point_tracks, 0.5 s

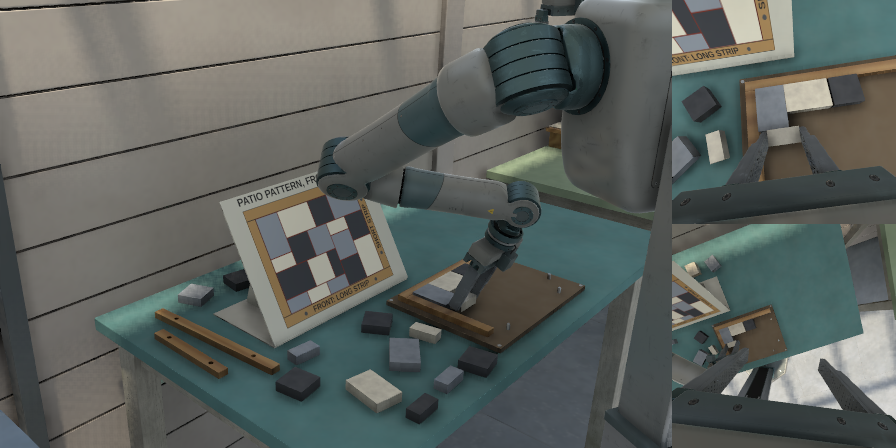R 494 -330 1543, -1 93 37, 94 -12 32, 128. L 272 155 1509, -30 74 60, 68 -27 68, 56. Base. Camera 1628, 1 -93 -38
0: (571.2, 12.4, 1.498)
1: (534.8, 72.0, 1.519)
2: (592.0, 68.3, 1.567)
10: (488.3, 255.7, 1.438)
11: (473.8, 290.4, 1.535)
12: (453.7, 302.7, 1.483)
base: (0.000, 0.000, 0.000)

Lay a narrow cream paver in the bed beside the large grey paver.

0: (571.2, 12.5, 1.498)
1: (534.9, 72.0, 1.519)
2: (592.1, 68.3, 1.567)
10: (487.7, 258.6, 1.441)
11: (472.0, 293.8, 1.535)
12: (454.6, 304.6, 1.490)
